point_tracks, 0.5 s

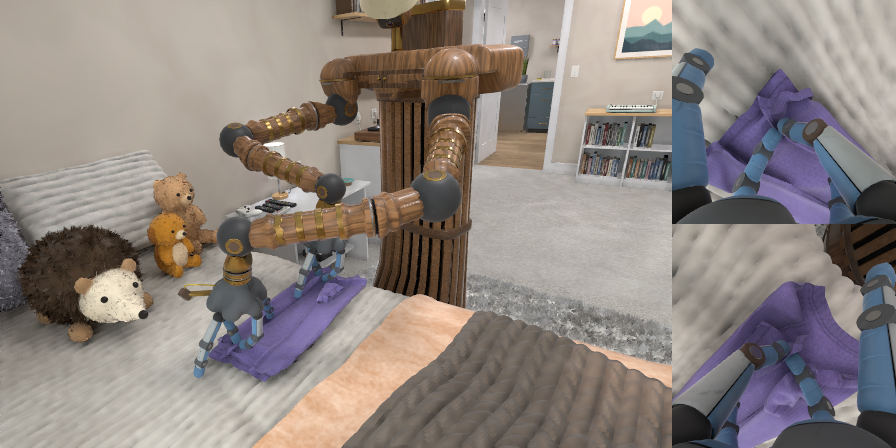R -46 151 1194, -11 88 47, 85 33 -41, 1, tips 0 -4 179, 127 0 172, 0 17 177, -116 0 177. L -232 273 934, -11 88 47, -85 -33 42, 0, tips 0 2 177, 116 0 177, 0 -17 177, -116 0 177. Base. Camera 618, -7 -93 -37
0: (323.6, 239.1, 1.138)
1: (316.7, 271.8, 1.198)
2: (322.6, 274.5, 1.190)
3: (0.000, -0.004, 0.179)
4: (0.127, 0.000, 0.172)
5: (0.000, 0.017, 0.177)
6: (-0.116, 0.000, 0.177)
10: (236.7, 298.6, 0.878)
11: (233.8, 336.6, 0.939)
12: (240.1, 340.4, 0.930)
13: (0.000, 0.002, 0.177)
14: (0.116, 0.000, 0.177)
15: (0.000, -0.017, 0.177)
16: (-0.116, 0.000, 0.177)
base: (0.000, 0.000, 0.000)

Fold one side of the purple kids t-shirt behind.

0: (324.8, 238.6, 1.134)
1: (313.1, 269.3, 1.202)
2: (328.4, 276.3, 1.179)
3: (0.000, -0.029, 0.179)
4: (0.144, 0.000, 0.160)
5: (0.000, 0.027, 0.179)
6: (-0.146, 0.000, 0.157)
10: (237.6, 298.2, 0.875)
11: (229.3, 333.2, 0.942)
12: (246.5, 343.6, 0.920)
13: (0.000, 0.028, 0.178)
14: (0.146, 0.000, 0.158)
15: (0.000, -0.027, 0.178)
16: (-0.142, 0.000, 0.160)
